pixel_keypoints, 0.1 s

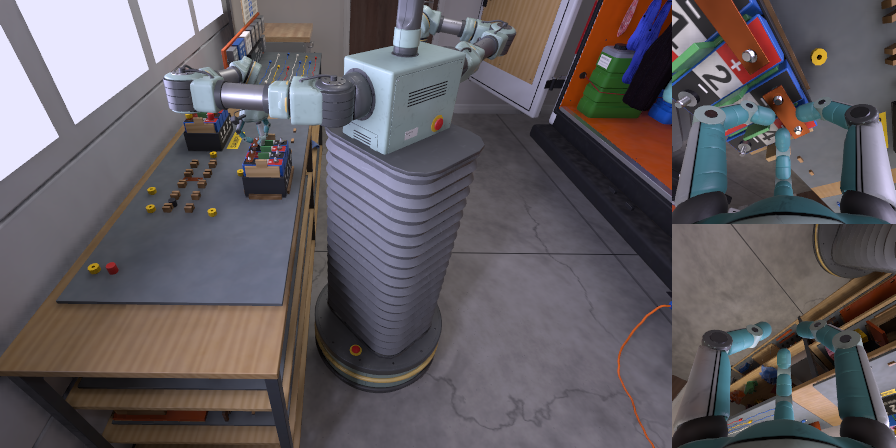R 310 -557 1456, -1 77 64, -94 21 -26, 34, tips 0 -25 146, 22 12 147, -22 12 147. L -274 -286 1263, -1 77 64, -100 -1 0, 24, tips 0 23 133, 15 -11 131, -16 -11 131. Base. Camera 729, 1 -77 -64

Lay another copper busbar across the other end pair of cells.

R579247500582293501568295499t500500500i500501500m499500500 L417328500417377500426377500t500496498i500502499m501503499 B500500500
